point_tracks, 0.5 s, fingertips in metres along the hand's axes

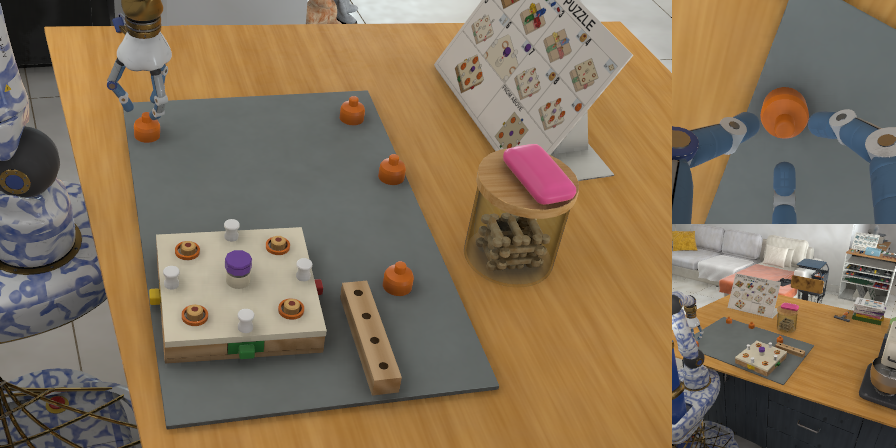R -337 -213 1885, -9 76 64, 99 -1 14, 42, tips 0 -29 147, 26 15 147, -25 15 146. Base. Camera 1152, 9 -76 -64
0: (143.0, 44.2, 1.808)
1: (127.1, 102.9, 1.880)
2: (162.7, 103.3, 1.889)
3 thumb: (0.000, -0.029, 0.147)
4 index: (0.026, 0.015, 0.147)
5 middle: (-0.025, 0.015, 0.146)
base: (0.000, 0.000, 0.000)

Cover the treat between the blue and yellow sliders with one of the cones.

0: (143.8, 54.1, 1.821)
1: (132.4, 112.1, 1.894)
2: (159.0, 112.4, 1.901)
3 thumb: (0.000, -0.020, 0.146)
4 index: (0.017, 0.010, 0.146)
5 middle: (-0.020, 0.011, 0.146)
